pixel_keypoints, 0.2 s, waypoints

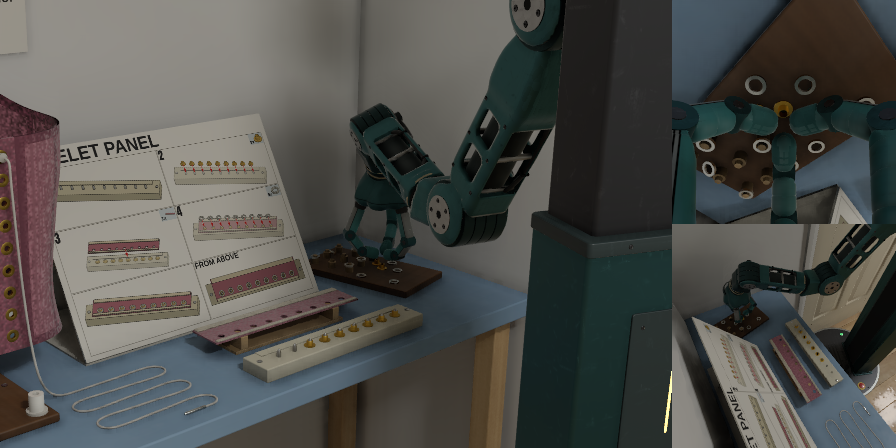R 77 56 1850, -2 95 30, -32 28 -91, 12, tips 0 -14 136, 12 7 136, -12 7 136. Base. Camera 1391, 3 -95 -30

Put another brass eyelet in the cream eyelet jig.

R548453501548552503541561500t500500500i501501500m500500500 B500500500
